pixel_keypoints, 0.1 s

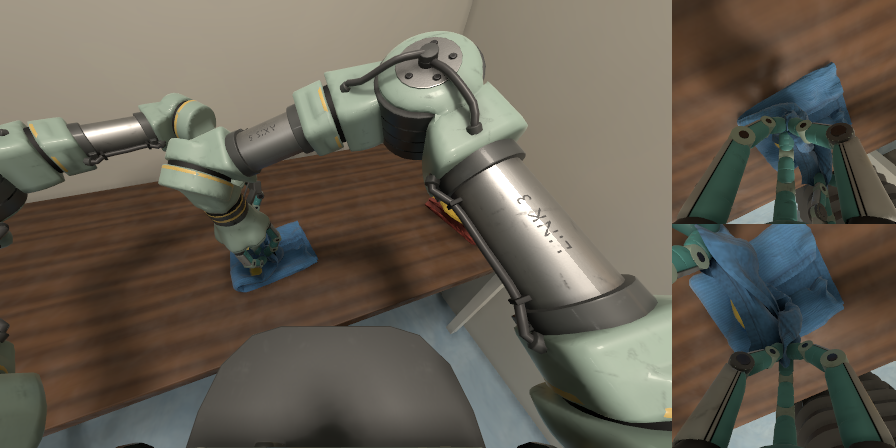R -161 64 489, 6 56 83, 81 46 -37, 2, tips 0 -6 147, 8 5 144, -8 8 148. L -223 -24 576, 21 70 68, 88 -44 18, 3, tips 0 13 144, 7 -1 147, -8 -1 146. Base. Head 0 45. Camera 1286, 0 -70 -71

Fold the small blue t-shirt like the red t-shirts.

R411509554427538563446557529t500534474i468481470m538475461 L393440542432483539412501537t500474482i461519462m537518463 B500500500
